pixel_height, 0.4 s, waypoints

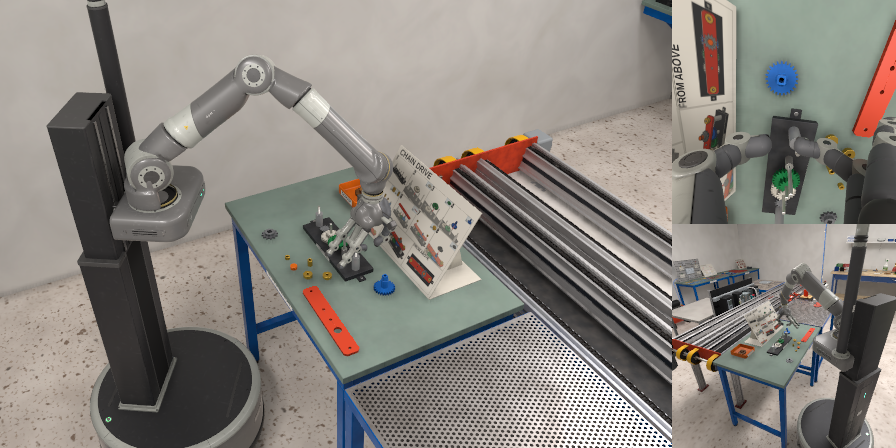R 100 1237 1529, -1 100 0, -84 0 -54, 26, tips 0 -27 158, 30 120 161, 0 22 159, -30 123 158. Base. Camera 1352, 0 60 80, 100 0 0

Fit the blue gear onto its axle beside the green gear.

R383267079500509499501t500502500i500501499m500502501r500502498 B500500500
